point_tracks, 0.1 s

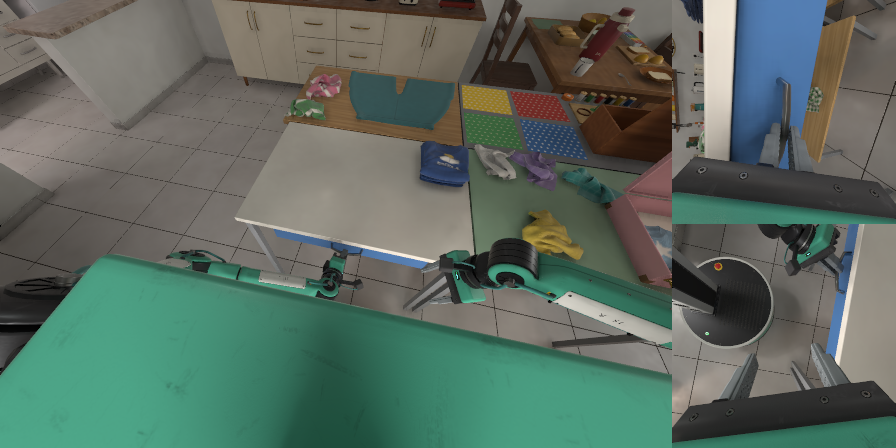R 248 159 585, -36 42 83, -11 -91 41, 70. L 32 116 853, 32 -46 83, -14 84 52, 11. Base. Head 12 58. Camera 1504, 0 -53 -85
0: (469.5, 273.1, 0.485)
1: (435.0, 301.9, 0.567)
2: (425.2, 267.0, 0.604)
10: (333.2, 273.7, 0.753)
11: (342.8, 256.6, 0.861)
12: (344.1, 250.2, 0.845)
base: (0.000, 0.000, 0.000)
head: (0.208, 1.013)

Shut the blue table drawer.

0: (469.5, 273.1, 0.486)
1: (435.0, 301.8, 0.567)
2: (425.2, 267.0, 0.604)
10: (333.4, 273.6, 0.754)
11: (342.9, 257.7, 0.865)
12: (344.9, 248.6, 0.841)
